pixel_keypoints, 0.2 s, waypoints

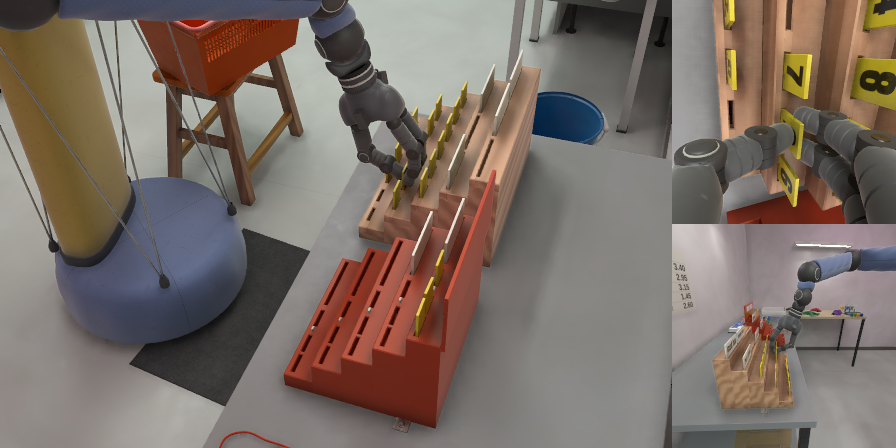R 110 -93 1480, 40 75 53, 85 -8 -53, 0, tips 0 -3 173, 15 17 180, -15 17 180. Base. Camera 1054, -4 -72 -69

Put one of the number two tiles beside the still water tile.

R537311485557399486567397486t500509492i500487495m500487495 B500500500
